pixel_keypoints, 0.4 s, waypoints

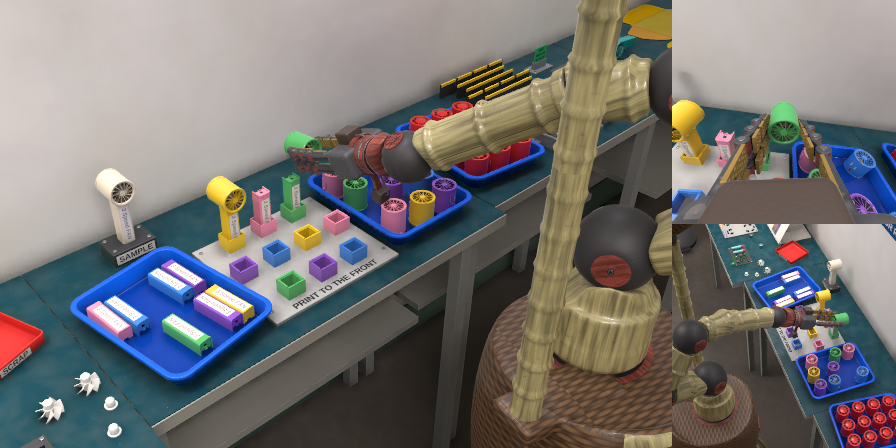R -46 -137 1416, -57 -12 81, 71 -56 42, 47. Base. Camera 1660, -1 -82 -58

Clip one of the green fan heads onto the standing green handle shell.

R504420505449412494472402500 B500500500
